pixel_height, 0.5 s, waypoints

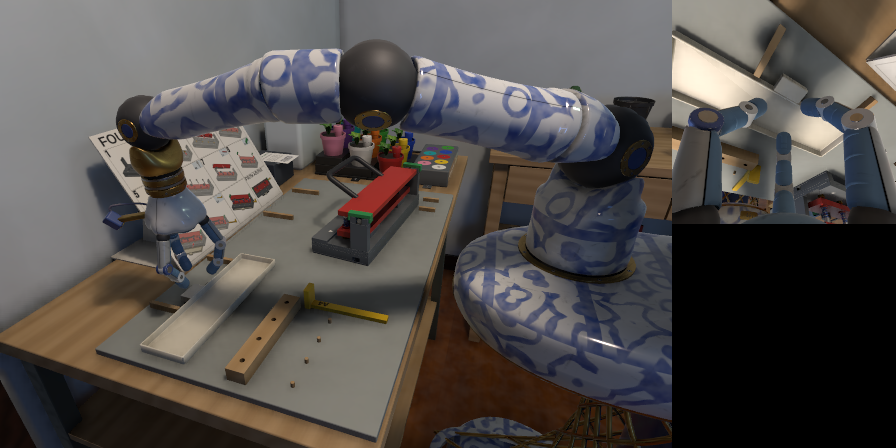R -250 379 592, 6 100 5, 30 -7 95, 40, tips 0 -28 147, 24 14 147, -24 14 146. Base. Camera 453, -1 45 89, 100 3 0

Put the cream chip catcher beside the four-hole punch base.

R187275063497505503499t500501500i499500500m501500500 B500501500
